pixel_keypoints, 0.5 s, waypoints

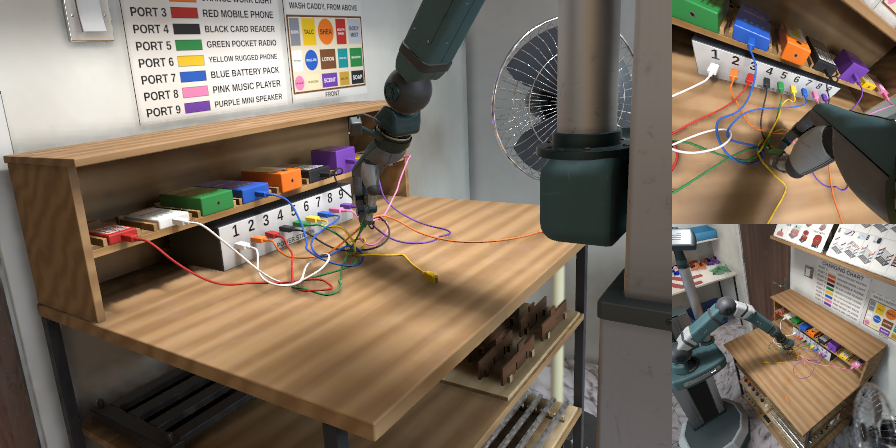R 53 -13 1057, -5 100 5, -33 -6 94, 2, tips 15 34 124, 16 60 125, 7 43 71. Base. Camera 1117, -8 -96 -25

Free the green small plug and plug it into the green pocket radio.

R545403487533501462533504458t500501500i499499500m500500501 B500500500
